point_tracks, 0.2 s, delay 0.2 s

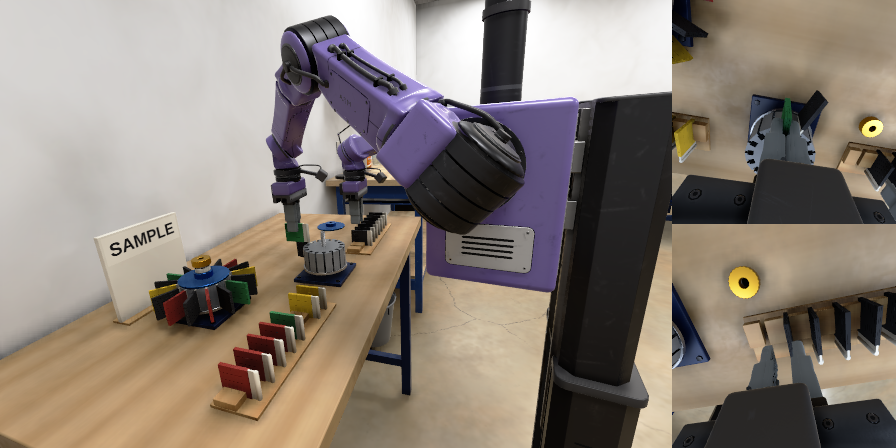R 65 -16 1029, 7 96 29, 37 -29 88, 19. L -111 6 868, 7 96 28, 35 -29 89, 5. Base. Camera 1231, -7 -95 -29
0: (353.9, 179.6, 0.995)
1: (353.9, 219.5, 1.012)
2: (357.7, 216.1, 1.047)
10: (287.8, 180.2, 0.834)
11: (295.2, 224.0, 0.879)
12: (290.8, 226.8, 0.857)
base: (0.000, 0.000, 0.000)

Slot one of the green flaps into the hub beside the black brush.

0: (355.8, 179.7, 0.999)
1: (356.0, 219.4, 1.016)
2: (359.6, 215.9, 1.051)
10: (287.7, 182.1, 0.844)
11: (294.4, 225.4, 0.888)
12: (290.9, 227.7, 0.870)
